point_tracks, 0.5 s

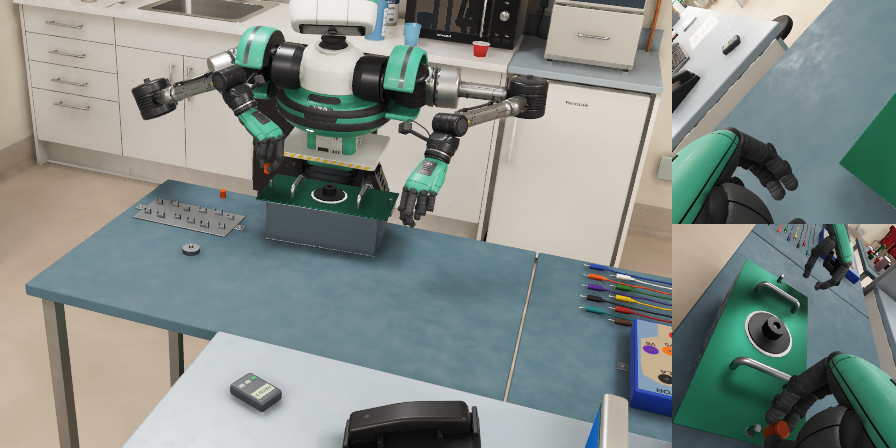R -163 -142 1913, -7 89 45, 87 27 -41, 7, tips 15 35 124, 24 55 125, 6 57 125, -10 42 56, -22 42 51. L 173 -14 1791, -6 90 44, 54 -35 77, 23, tips 15 -28 125, 24 -66 125, 6 -66 126, -10 -40 66, -22 -39 60. Base. Camera 1750, 6 -89 -45
0: (268.4, 115.8, 1.859)
1: (262.1, 162.3, 1.918)
2: (271.5, 165.0, 1.907)
3: (0.015, 0.035, 0.124)
4: (0.024, 0.055, 0.125)
5: (0.006, 0.057, 0.125)
6: (-0.010, 0.042, 0.056)
7: (-0.022, 0.042, 0.051)
10: (417.9, 166.9, 1.738)
11: (416.9, 213.4, 1.807)
12: (407.9, 219.9, 1.774)
13: (0.015, -0.028, 0.125)
14: (0.024, -0.066, 0.125)
15: (0.006, -0.066, 0.126)
16: (-0.010, -0.040, 0.066)
17: (-0.022, -0.039, 0.060)
base: (0.000, 0.000, 0.000)

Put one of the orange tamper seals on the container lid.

0: (271.4, 120.0, 1.866)
1: (266.5, 166.5, 1.924)
2: (273.5, 168.5, 1.915)
3: (0.016, 0.046, 0.120)
4: (0.023, 0.050, 0.123)
5: (0.006, 0.052, 0.123)
6: (-0.011, 0.042, 0.057)
7: (-0.021, 0.042, 0.051)
10: (417.8, 166.8, 1.738)
11: (416.8, 213.3, 1.807)
12: (407.8, 219.9, 1.774)
13: (0.015, -0.028, 0.124)
14: (0.024, -0.066, 0.126)
17: (-0.021, -0.039, 0.060)
